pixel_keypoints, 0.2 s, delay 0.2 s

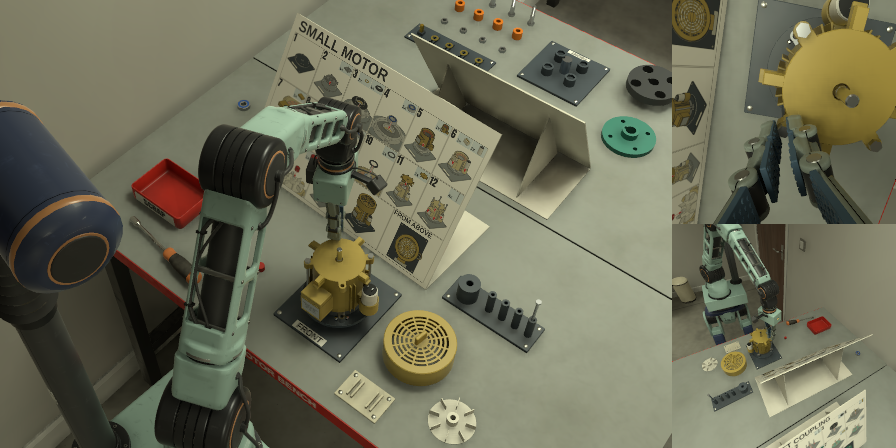R 0 6 1625, 0 62 78, -24 76 -60, 9. Base. Camera 1458, 1 -62 -78

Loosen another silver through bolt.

R499441500496498498502508503 B500500500
